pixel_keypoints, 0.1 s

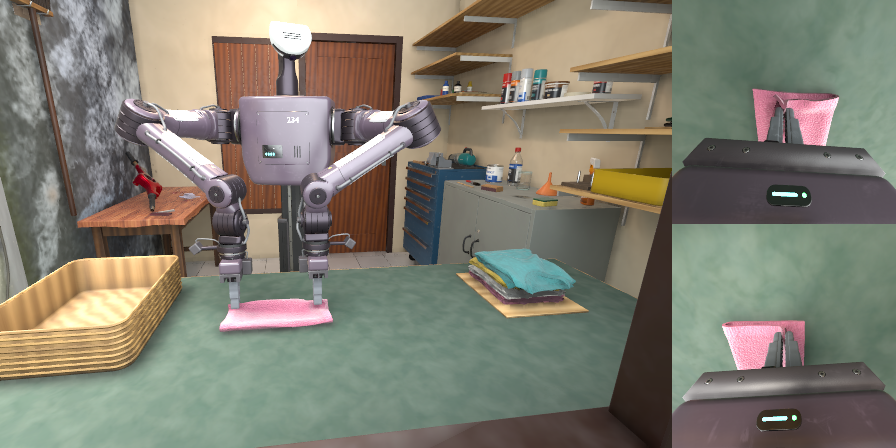R -254 199 865, 0 98 18, -14 -18 97, 4. L -48 193 885, 1 98 18, 13 17 -98, 3. Base. Camera 453, 0 -96 -27

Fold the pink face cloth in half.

R397547498399620496401611507 L480543497481613495480606505 B500500500
